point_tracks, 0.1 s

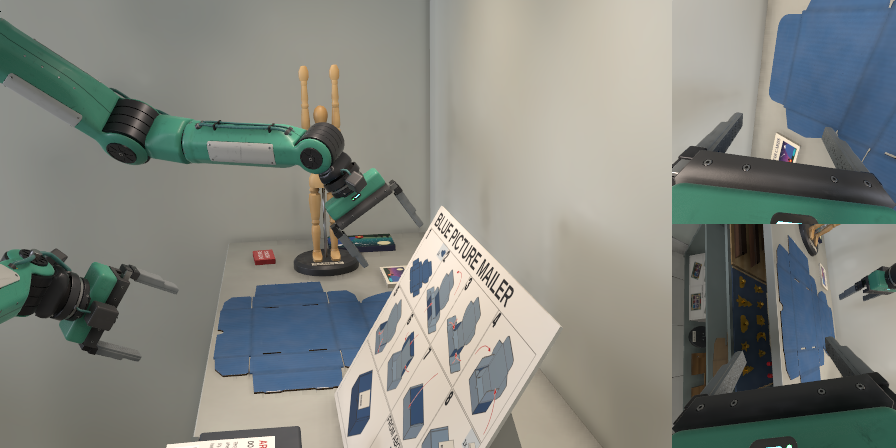R -284 148 1161, 69 33 64, 50 -86 -9, 110. L 95 29 1353, 59 76 26, -80 60 7, 110. Base. Camera 1266, -3 -97 -25
0: (78.2, 299.2, 1.084)
1: (129.5, 355.9, 1.167)
2: (169.8, 283.6, 1.155)
10: (348.9, 186.9, 1.322)
11: (359.2, 260.8, 1.358)
12: (417.8, 217.3, 1.349)
base: (0.000, 0.000, 0.000)

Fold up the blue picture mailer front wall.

0: (69.5, 305.8, 1.079)
1: (118.6, 365.6, 1.159)
2: (164.3, 297.2, 1.144)
10: (348.9, 187.0, 1.323)
11: (359.2, 260.9, 1.358)
12: (417.8, 217.4, 1.349)
